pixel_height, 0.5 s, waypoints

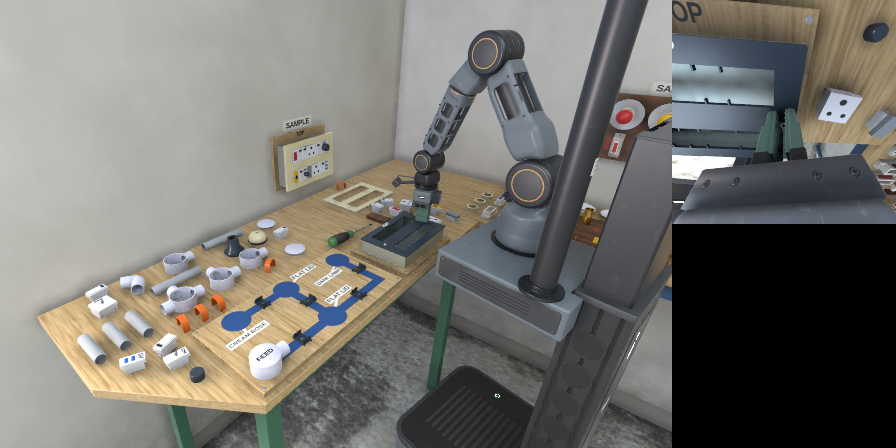R 276 558 1119, 0 100 1, 43 -1 90, 8. Base. Camera 626, 0 46 89, 100 0 0

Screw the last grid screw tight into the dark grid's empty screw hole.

R421216069500518501515 B500500500
